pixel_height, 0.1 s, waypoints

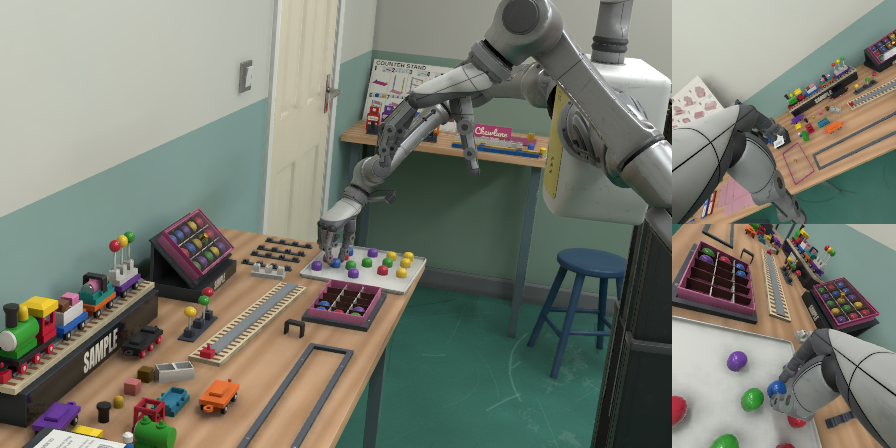R 65 773 2316, 0 100 0, -75 0 -66, 8, tips 16 33 134, 17 68 135, 7 47 76, -11 43 68. L 159 296 1355, 0 100 0, 99 0 -14, 104, tips 9 10 133, 25 -112 135, 6 -113 135, -11 -113 131. Base. Camera 802, 2 28 96, 100 -8 0

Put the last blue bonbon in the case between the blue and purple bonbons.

R336244067500501499492t501509498i501493498m500500496r500501496 L429160506500500500500 B500501500
